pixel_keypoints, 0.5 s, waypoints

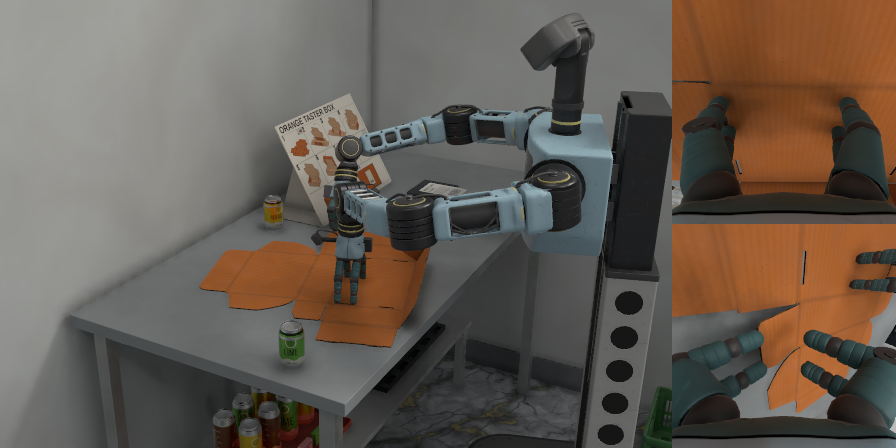R 11 25 2229, -10 98 -15, -16 -16 -97, 34, tips 19 -25 109, 19 25 109, -19 25 109, -19 -25 110. L 34 143 2017, 0 92 39, 19 -38 90, 112, tips 19 66 132, 19 -66 131, -19 -66 131, -19 66 132. Base. Camera 922, 0 -92 -38

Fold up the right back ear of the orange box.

R505436482503507483499503486t500501499i500500499m500500500r500500500 L514527502518580500509614504t500498500i500507502m500512504r500495502 B500500500
